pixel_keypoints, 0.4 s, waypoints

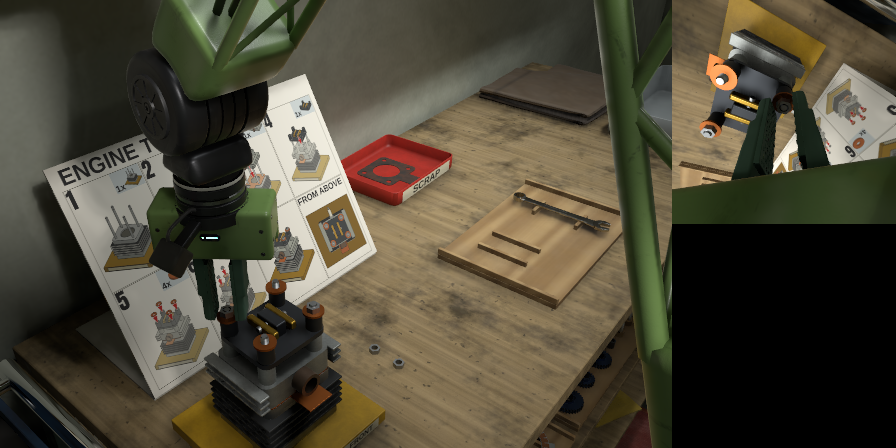R -111 95 678, 1 84 54, -100 -2 5, 19. Base. Camera 614, -1 -84 -54

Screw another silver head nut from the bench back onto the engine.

R379488500401637501382636499 B500500500
